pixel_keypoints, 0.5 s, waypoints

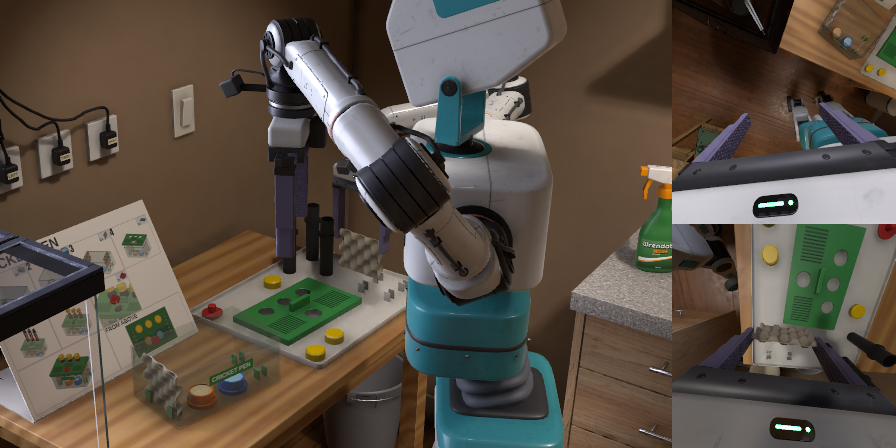R 55 34 2183, -2 91 41, -78 -27 57, 110. L -60 4 1398, -2 92 40, 9 -40 91, 128. Base. Camera 1063, 2 -92 -40

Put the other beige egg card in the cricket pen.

R466464424487561424445531428 L456381500 B500500500
